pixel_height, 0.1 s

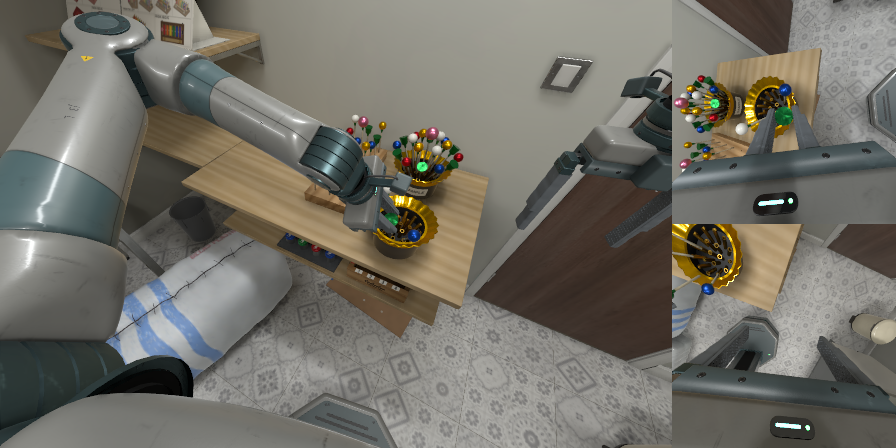R 395 319 274, 0 100 0, 96 0 -28, 128. L 124 409 377, 51 81 30, -19 44 -88, 30. Base. Camera 645, 0 75 67, 100 0 0

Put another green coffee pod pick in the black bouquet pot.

R567228326500500500500 L391224214501504500499 B500500500
